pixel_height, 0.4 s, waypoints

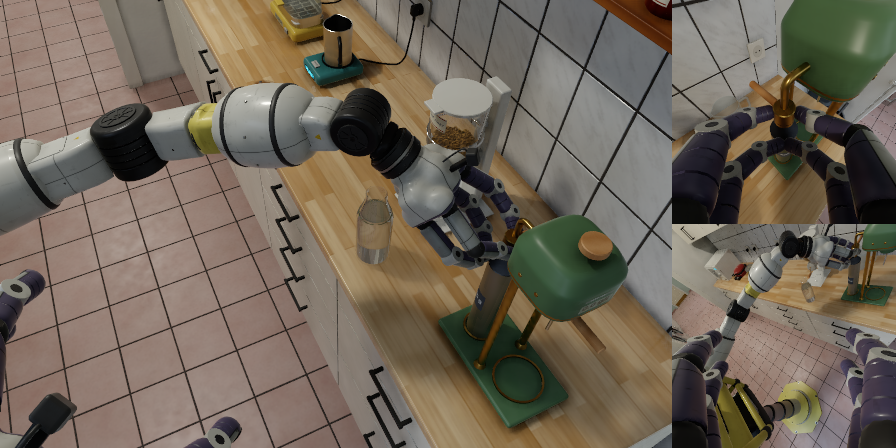R -221 512 220, 9 62 78, 78 44 -44, 202, tips 29 -117 235, 29 116 235, -29 116 235, -29 -116 235. L 284 812 610, 74 61 -28, -36 0 -93, 28, tips 30 27 234, 29 -27 234, -29 -9 228, -29 11 228. Camera 1116, -1 78 63, 100 1 0

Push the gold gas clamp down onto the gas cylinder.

R120377594499499499482t500512500i500488500m500488500r500512500 L496243305500500500487t500499500i500501500m500501500r500499500
